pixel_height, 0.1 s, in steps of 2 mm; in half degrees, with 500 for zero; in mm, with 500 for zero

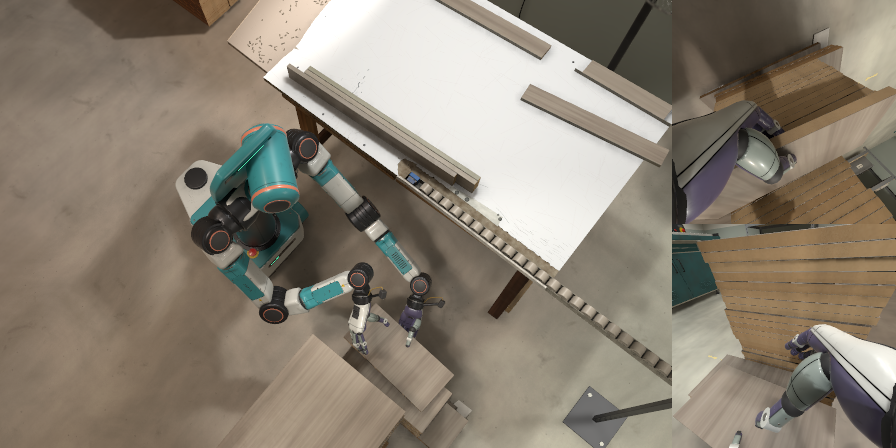R -5 1925 380, 51 76 -41, -63 0 -78, 93, tips 15 -10 122, 21 103 119, 4 105 123, -13 106 119, -28 102 98. L 108 2099 387, -33 -8 -94, 1 -100 8, 12, tips 15 -34 121, 22 -61 122, 2 -61 123, -13 -61 120, -28 -60 108. Camera 2439, -6 92 37, 100 7 0

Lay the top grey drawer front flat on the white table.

R374337257t500500500i500500500m500500500r500499500l500500500 L407344170500500501488t508458473i498524490m502516493r501509497l501503499
